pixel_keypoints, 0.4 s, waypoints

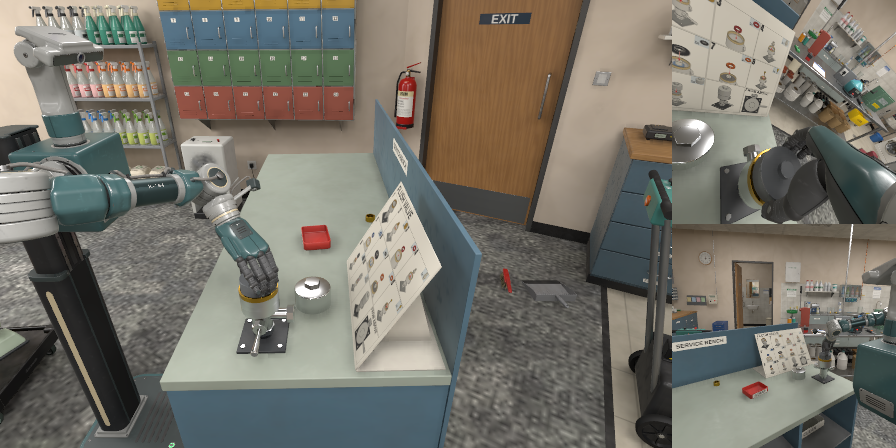R -171 117 817, 2 89 46, 77 28 -57, 77, tips 15 0 125, 21 91 125, 4 93 125, -13 93 121, -28 102 104. Base. Camera 648, -1 -89 -46

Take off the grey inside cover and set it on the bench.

R414506500408568498435590502t500503500i500497500m500494500r500491500l501494503
